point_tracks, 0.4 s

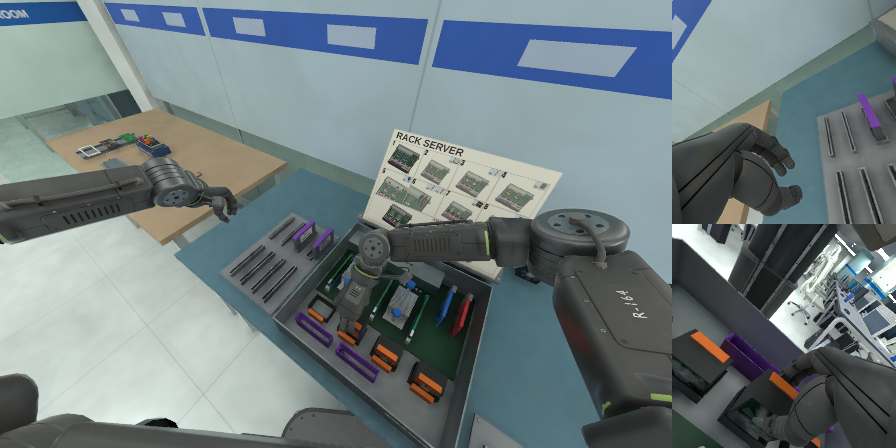R 44 230 542, 0 69 72, -58 59 -56, 32, tips 12 18 104, 20 61 105, 7 62 105, -8 27 56, -17 33 46. L -289 -23 604, 0 69 72, -8 72 -69, 18, tips 13 -24 104, 20 -54 105, 6 -55 105, -8 -34 56, -18 -33 50. Base. Camera 635, 0 -69 -72
0: (356.3, 295.2, 0.455)
1: (358.5, 309.3, 0.556)
2: (347.2, 327.0, 0.527)
3: (0.012, 0.018, 0.104)
4: (0.020, 0.061, 0.105)
5: (0.007, 0.062, 0.105)
6: (-0.008, 0.027, 0.056)
7: (-0.017, 0.033, 0.046)
10: (209.8, 177.1, 0.517)
11: (224.9, 219.5, 0.591)
12: (230.6, 209.8, 0.617)
13: (0.013, -0.024, 0.104)
14: (0.020, -0.054, 0.105)
15: (0.006, -0.055, 0.105)
16: (-0.008, -0.034, 0.056)
17: (-0.018, -0.033, 0.050)
base: (0.000, 0.000, 0.000)

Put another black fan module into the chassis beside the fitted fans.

0: (353.7, 296.5, 0.462)
1: (355.5, 312.7, 0.559)
2: (347.3, 325.2, 0.539)
3: (0.017, 0.057, 0.085)
4: (0.018, 0.039, 0.098)
5: (0.005, 0.041, 0.097)
10: (209.7, 177.1, 0.517)
11: (224.8, 219.5, 0.591)
12: (230.6, 209.8, 0.617)
13: (0.013, -0.025, 0.104)
14: (0.020, -0.055, 0.106)
16: (-0.009, -0.033, 0.056)
